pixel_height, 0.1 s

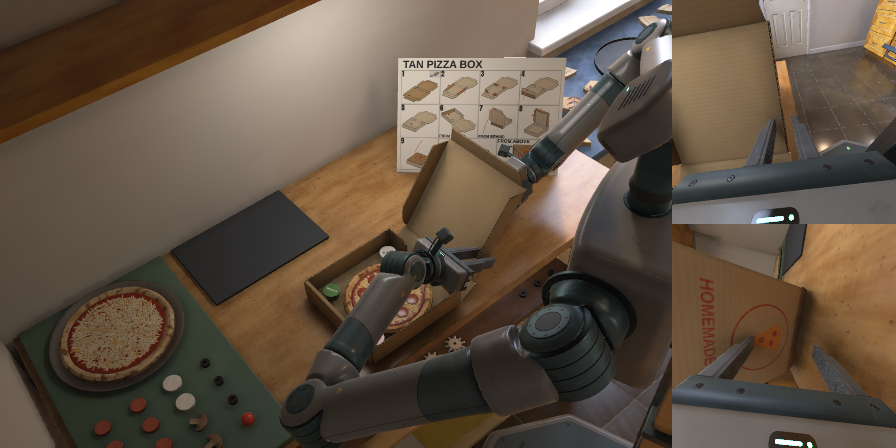R 214 1197 1173, -79 21 -58, 17 98 12, 108. L 218 1173 1030, 69 50 52, 60 0 -80, 30. Base. Camera 1279, -6 71 70, 100 9 0

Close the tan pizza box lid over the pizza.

R470218082500500500501 L481257107500500500499 B500500500
